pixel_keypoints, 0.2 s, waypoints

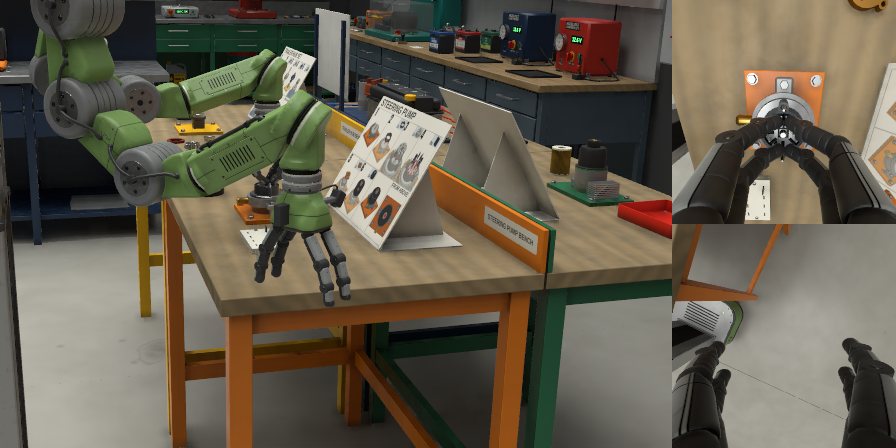R -54 91 1415, -2 96 28, 74 20 -64, 126, tips 18 -74 147, 18 74 147, -18 74 147, -18 -74 147. L -161 -108 2146, -2 96 28, 96 -6 28, 1, tips 18 7 147, 18 -9 147, -18 -7 147, -18 8 147. Base. Camera 589, 2 -96 -28

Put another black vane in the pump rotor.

R465475500 L431355500436430501426430500t500504500i500496500m500496500r500503500 B500500500
